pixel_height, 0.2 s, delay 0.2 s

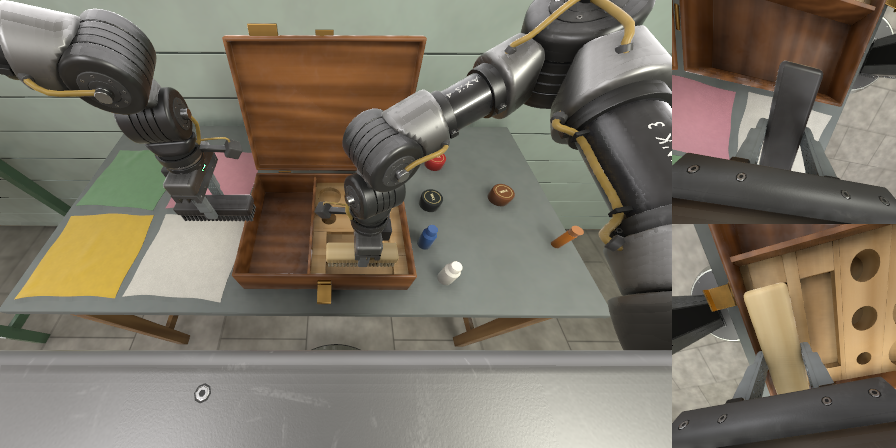R 59 510 255, 0 100 0, 1 0 100, 43. L -260 432 329, 0 100 0, -1 0 -100, 43. Base. Head 0 57. Camera 634, 0 84 54, 100 0 0

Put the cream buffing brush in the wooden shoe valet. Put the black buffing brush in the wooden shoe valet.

R360256099500500500490 L213203202500500500490 B500500500
